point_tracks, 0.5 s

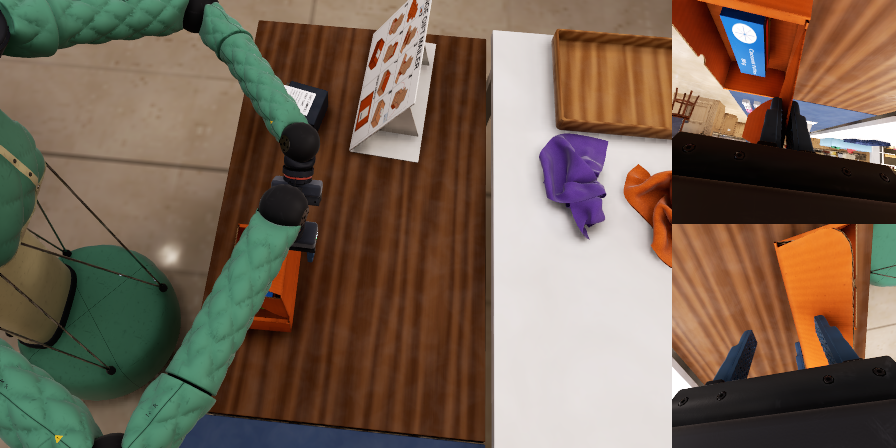R -93 62 1298, 0 43 90, -99 -12 6, 69. L -97 15 1440, -9 93 35, 99 12 -6, 7. Base. Camera 1480, 0 -42 -91
0: (286.4, 228.4, 1.190)
1: (311.6, 255.1, 1.295)
2: (269.4, 249.8, 1.301)
10: (296.5, 179.7, 1.397)
11: (298.9, 229.9, 1.439)
12: (287.3, 228.6, 1.440)
base: (0.000, 0.000, 0.000)

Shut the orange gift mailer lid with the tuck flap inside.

0: (273.5, 236.2, 1.234)
1: (293.5, 260.5, 1.341)
2: (262.7, 256.5, 1.344)
10: (297.5, 180.1, 1.397)
11: (298.5, 230.1, 1.439)
12: (289.8, 229.2, 1.439)
